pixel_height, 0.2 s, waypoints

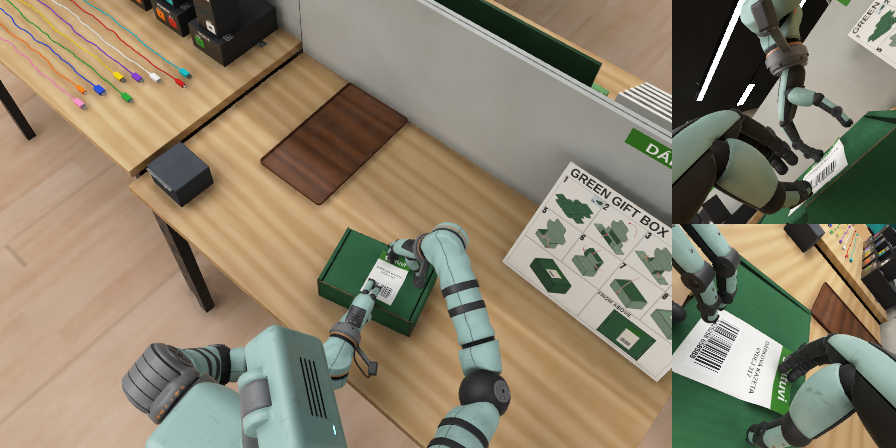R 142 1254 652, 7 99 -8, -68 11 72, 56, tips 13 5 104, 18 74 106, 4 74 105. L 71 1245 582, 32 65 70, -26 76 -59, 18, tips 15 -22 104, 17 -52 105, 3 -53 105. Base. Camera 1356, -1 85 52, 100 1 0

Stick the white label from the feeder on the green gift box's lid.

R403268100497501497504t500500500i502506500m499502501 L345264147480529512496t499497500i500500500m500501500 B500500500
